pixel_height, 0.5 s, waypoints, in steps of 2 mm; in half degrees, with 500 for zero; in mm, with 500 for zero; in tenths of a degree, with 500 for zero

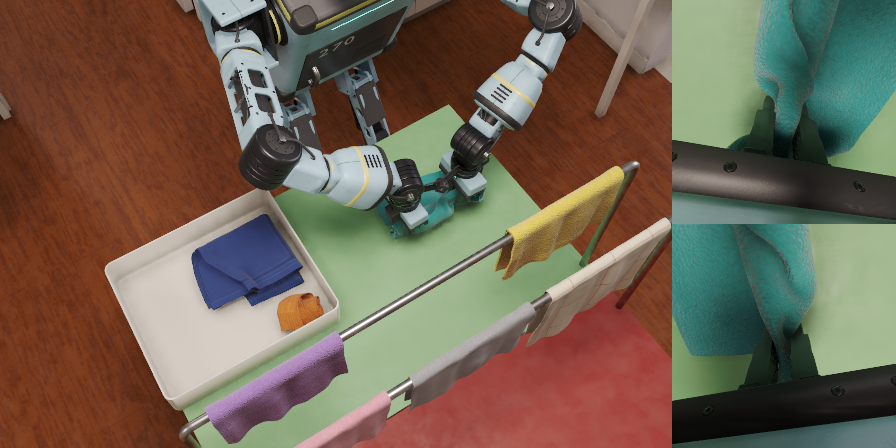R 95 1551 859, 6 100 5, 52 1 -86, 12. L 212 1555 928, -9 99 -6, -52 0 86, 17. Base. Camera 2372, -4 87 49, 100 4 0

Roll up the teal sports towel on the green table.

R408230408498500501497 L458203405501501497495 B500500500
